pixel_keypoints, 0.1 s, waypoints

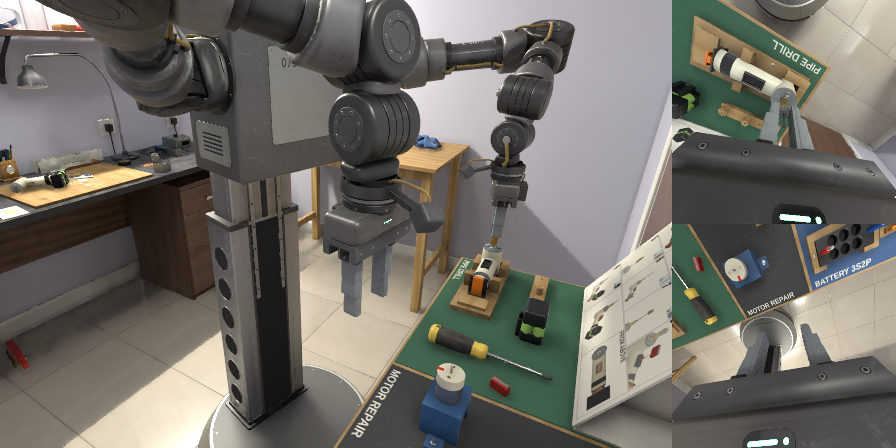R 38 88 511, -1 92 39, -64 30 -71, 46. L 359 13 918, -1 92 39, 28 -38 88, 15. Base. Camera 1291, 1 -92 -39

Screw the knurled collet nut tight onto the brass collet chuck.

R534471501 L667430501658502506659513496 B500500500
